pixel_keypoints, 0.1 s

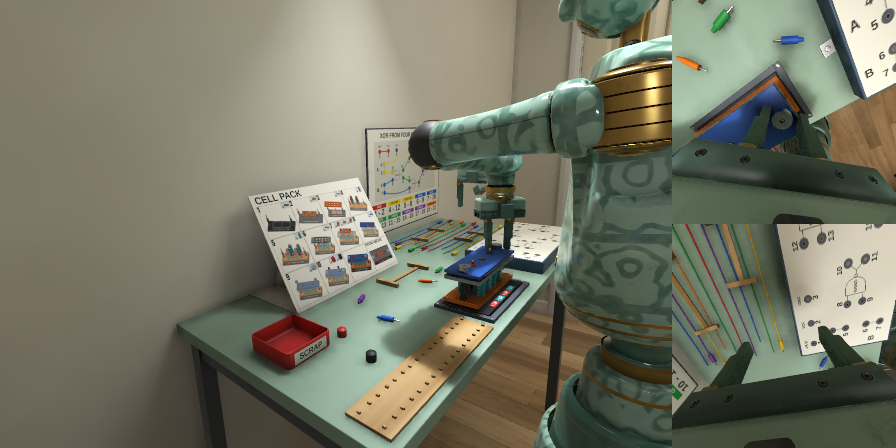R 460 -64 1212, 5 97 23, 74 12 -66, 92. L 416 53 947, 5 97 22, 100 -5 0, 37. Base. Camera 388, -5 -97 -22

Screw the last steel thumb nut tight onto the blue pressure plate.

R639415500 L661460501666526514651532487 B500500500
